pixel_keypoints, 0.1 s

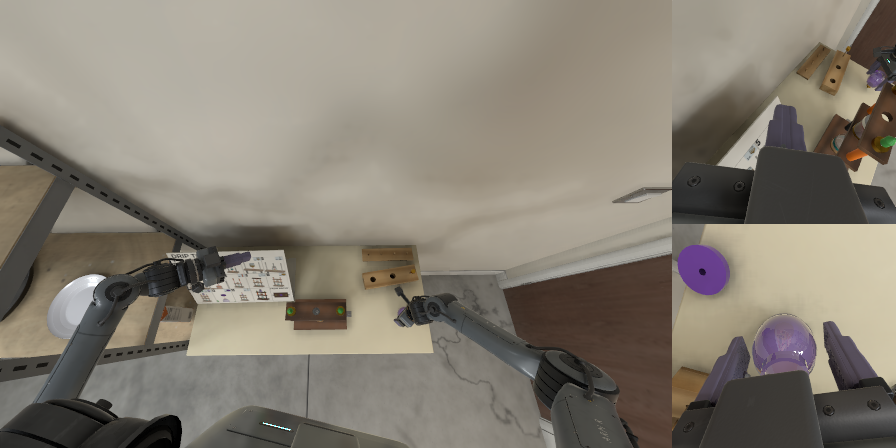R 279 367 914, 0 41 91, -72 63 -28, 78. L -276 101 686, 76 -18 63, 48 80 -36, 0. Base. Head 11 66. Camera 1039, 0 -41 -91

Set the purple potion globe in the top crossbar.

R576630504574619504559646504 L366565500412554498409541502 B500500500 E499500
